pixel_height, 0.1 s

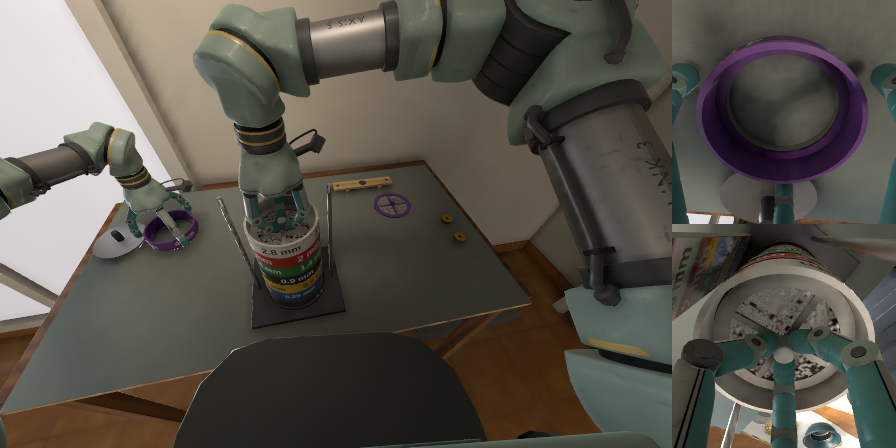R -94 310 294, 0 100 1, 24 1 -97, 9, tips 0 -13 145, 12 6 145, -10 6 145. L -449 491 449, 0 100 0, 75 0 -66, 138, tips 0 77 147, 66 -38 147, -66 -38 147. Base. Head -3 47. Camera 539, 0 73 68, 100 0 0

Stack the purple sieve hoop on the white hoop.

R282228212499500499498t500518489i475486482m524486483 L169226047500500500499t500500500i500500500m500500500 B500500500
